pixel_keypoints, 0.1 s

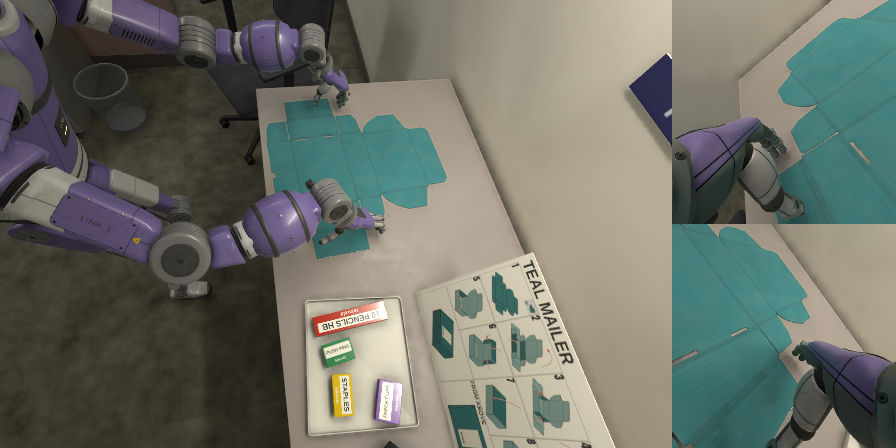R 35 32 850, -19 61 77, 86 -27 43, 96, tips 15 -36 106, 21 130 107, 4 130 108, -13 131 104. L -24 -387 1024, -32 37 87, -91 13 -39, 68, tips 15 -5 125, 21 -88 125, 4 -88 125, -12 -89 122. Base. Camera 810, 9 -41 -91

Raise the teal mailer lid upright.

R523472499493527499530507499i500500501m500499500r500500500 L504275499480318501503319498t500500500i500500500m500500500r500500500
